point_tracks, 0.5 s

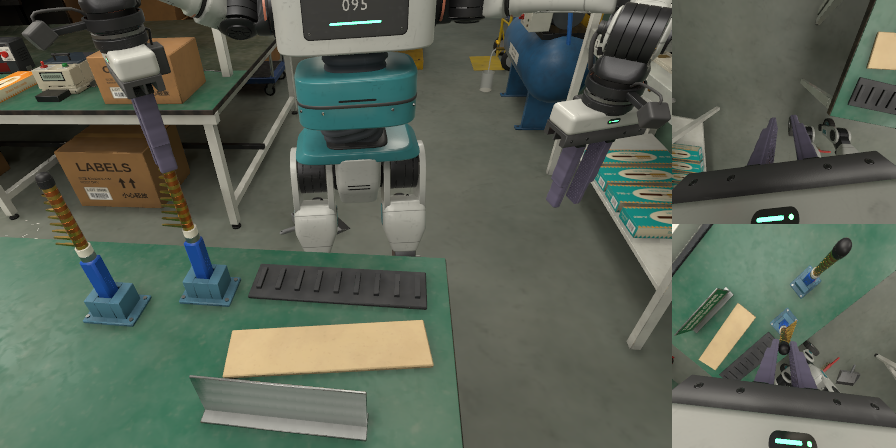R -259 -98 637, 6 78 62, -54 -49 68, 20. L 375 -46 693, 3 72 69, -97 18 -14, 26. Base. Camera 590, -6 -79 -62
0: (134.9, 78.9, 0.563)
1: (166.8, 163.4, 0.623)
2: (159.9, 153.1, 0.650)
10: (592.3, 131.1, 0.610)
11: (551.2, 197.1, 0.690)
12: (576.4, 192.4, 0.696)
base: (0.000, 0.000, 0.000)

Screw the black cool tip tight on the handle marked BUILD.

0: (134.8, 78.1, 0.563)
1: (155.3, 162.9, 0.625)
2: (170.7, 152.4, 0.648)
10: (592.2, 131.1, 0.610)
11: (551.2, 197.1, 0.690)
12: (576.4, 192.4, 0.696)
